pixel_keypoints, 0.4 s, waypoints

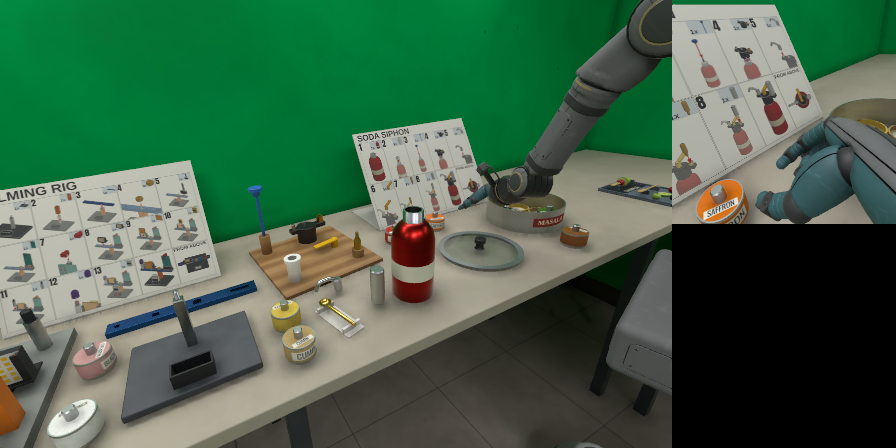R 349 -54 876, -58 43 69, 59 -37 72, 17, tips 13 19 104, 13 60 105, 6 36 62. Base. Camera 415, -8 -91 -40

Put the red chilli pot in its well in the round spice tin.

R606451498566494470568485476t501500500i500500500m500499500
